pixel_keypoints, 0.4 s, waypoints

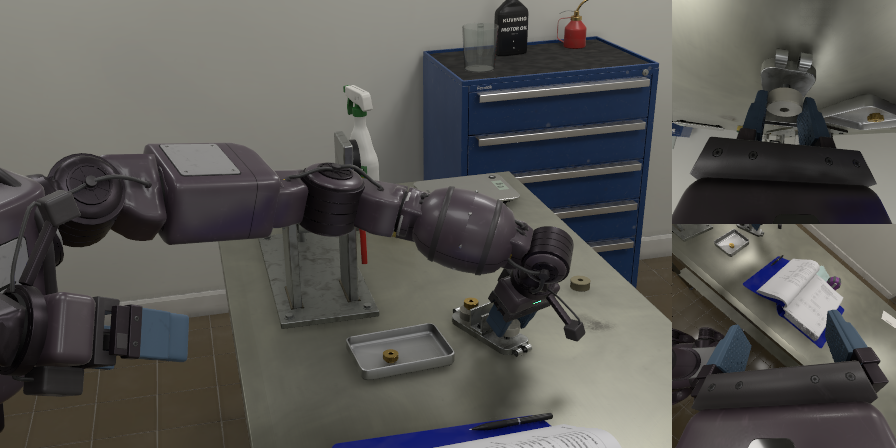R -172 102 761, 67 18 72, 74 -17 -65, 94. L 288 161 1480, -21 65 73, -85 24 -47, 39. Camera 800, -4 -92 -40

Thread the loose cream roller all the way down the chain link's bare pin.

R170655499 L692560514658645503681636501
